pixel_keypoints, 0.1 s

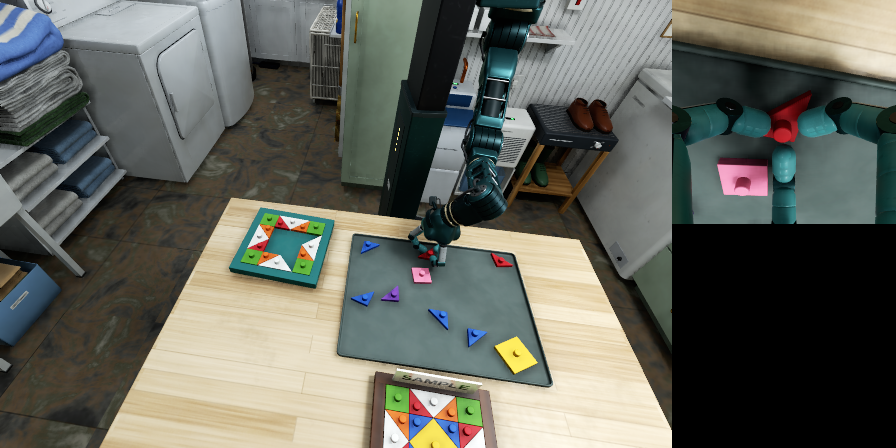R 260 85 921, -4 69 73, 89 36 -29, 24, tips 0 -20 136, 18 10 136, -18 10 136. Base. Camera 732, 4 -69 -73

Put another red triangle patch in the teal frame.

R604500500586541499599548501t500505500i496498500m504498500 B500500500
